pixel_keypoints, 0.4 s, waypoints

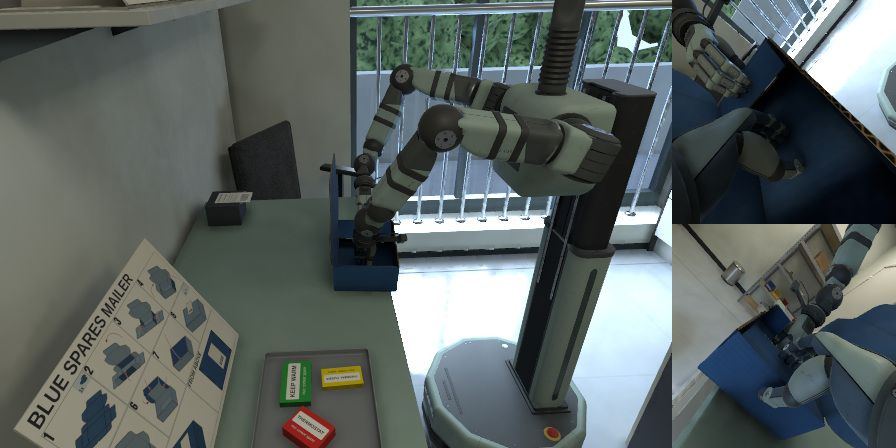R 96 6 1289, -1 99 15, -5 15 -99, 48, tips 12 9 104, 18 69 105, 4 70 105, -11 70 102. L 86 112 1199, 3 91 42, 9 42 -90, 34, tips 12 -16 104, 17 -64 105, 4 -63 105, -10 -63 102. Base. Camera 693, -2 -88 -48

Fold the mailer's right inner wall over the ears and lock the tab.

R532445490531501497532509505t500501500i499500501m500500500r500500500 L531505503533574498530557504t501500500i500498502m500500500r500500500 B500500499
